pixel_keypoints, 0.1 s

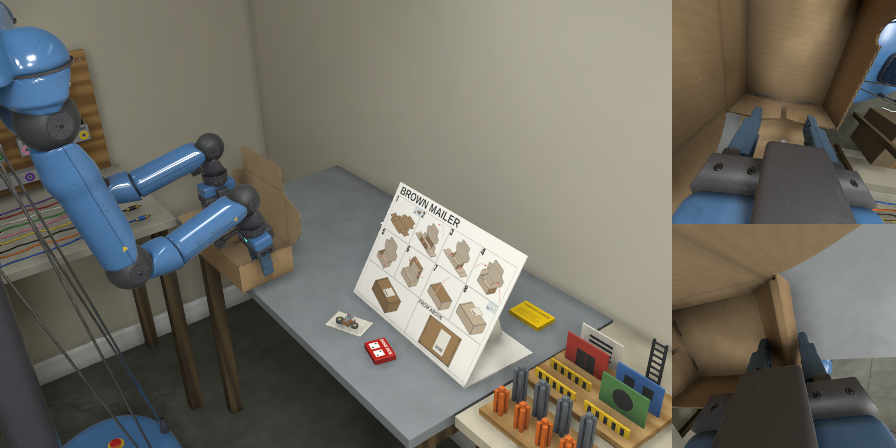R -189 106 1795, 13 73 67, 59 49 -64, 40. L -317 -8 1938, 7 87 49, -81 33 -48, 60. Base. Camera 1803, -6 -87 -49

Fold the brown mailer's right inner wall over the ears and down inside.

R413515503422556501434571503 L381439502373503501399489502 B500500500
